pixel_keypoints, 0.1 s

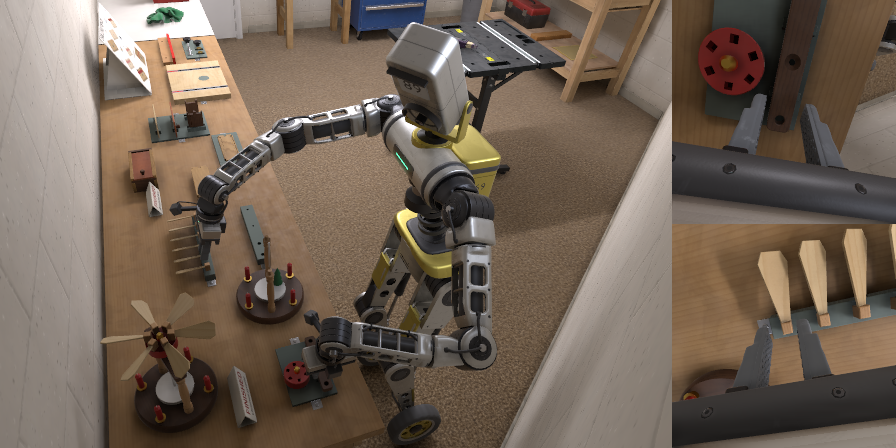R -362 75 1393, -27 77 58, -33 -64 69, 26. L -27 339 1179, -12 57 81, 94 -19 27, 35. Base. Camera 1101, 5 -74 -67

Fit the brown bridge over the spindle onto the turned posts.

R373489500 L493693513498717512476725512 B500500500
